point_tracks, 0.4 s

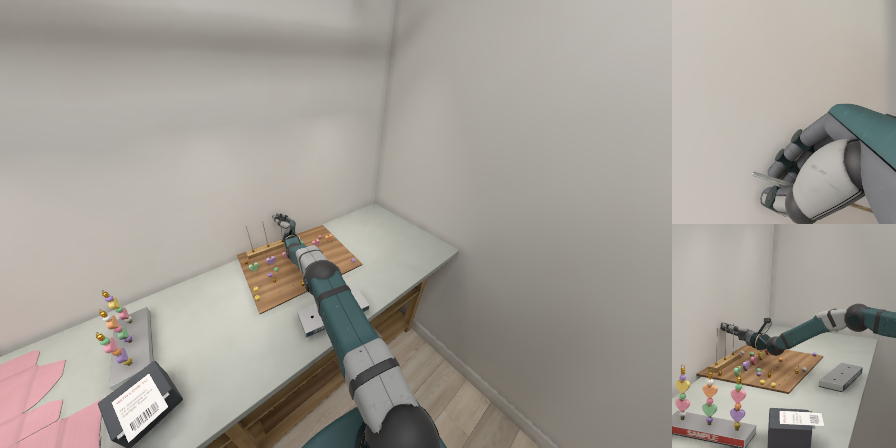R -282 -35 1064, -81 -54 22, 40 -25 88, 4, tips 15 33 124, 21 55 122, 5 51 121. Base. Camera 717, 0 -82 -57
0: (295.3, 229.5, 1.038)
1: (274.1, 216.3, 1.053)
2: (277.3, 215.2, 1.074)
3: (0.015, 0.033, 0.124)
4: (0.021, 0.055, 0.122)
5: (0.005, 0.051, 0.121)
base: (0.000, 0.000, 0.000)

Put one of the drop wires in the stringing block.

0: (293.8, 229.2, 1.047)
1: (270.2, 217.2, 1.047)
2: (278.2, 214.3, 1.100)
3: (0.016, 0.036, 0.124)
4: (0.023, 0.088, 0.128)
5: (0.003, 0.097, 0.130)
base: (0.000, 0.000, 0.001)
